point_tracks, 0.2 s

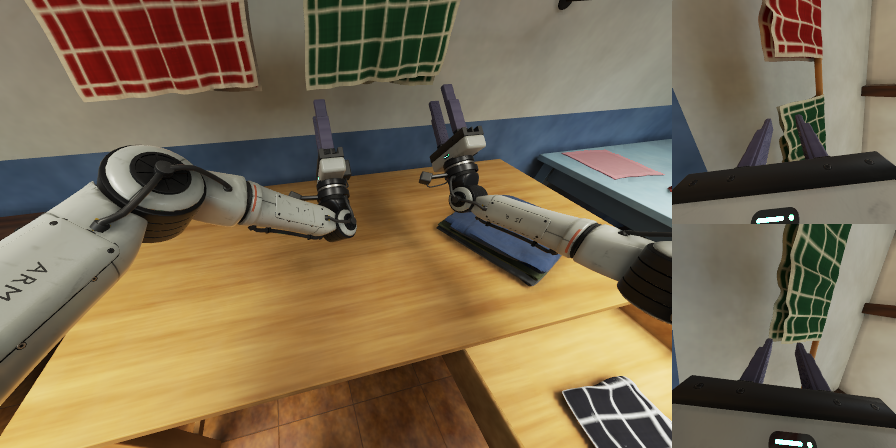R 257 -308 551, -17 -97 16, 12 -18 -98, 43. L -38 -248 506, -16 -97 16, 13 -18 -97, 43. Base. Head 0 42. Camera 1287, 0 -74 -67
0: (451.7, 142.3, 0.532)
1: (432.6, 106.4, 0.582)
2: (447.5, 87.8, 0.520)
10: (326.6, 162.6, 0.486)
11: (319.0, 103.4, 0.475)
12: (317.4, 122.0, 0.536)
base: (0.000, 0.000, 0.000)
head: (-0.002, 0.734)

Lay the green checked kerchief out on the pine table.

0: (451.0, 136.9, 0.532)
1: (431.9, 101.5, 0.581)
2: (446.7, 82.2, 0.520)
10: (325.1, 157.5, 0.487)
11: (317.6, 98.3, 0.476)
12: (316.2, 117.4, 0.538)
